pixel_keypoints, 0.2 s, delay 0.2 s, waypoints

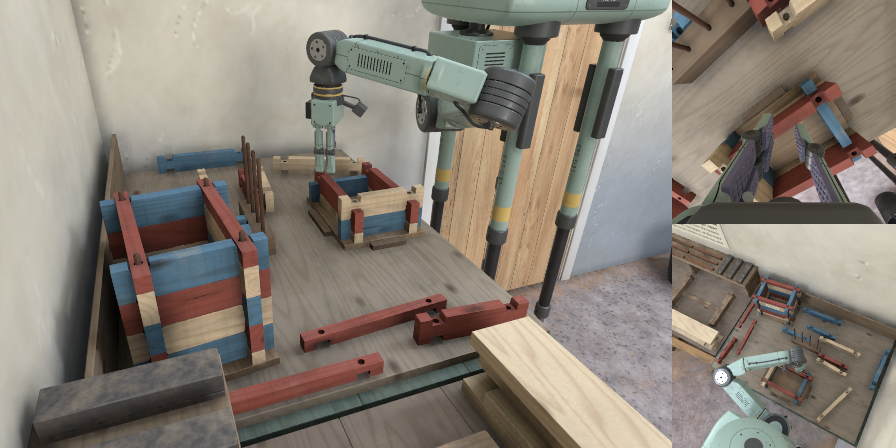R -19 -142 1085, -1 89 46, 28 -44 85, 27. Base. Camera 1340, 1 -88 -47

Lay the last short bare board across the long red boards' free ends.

R468325540463404542475396536 B500500500
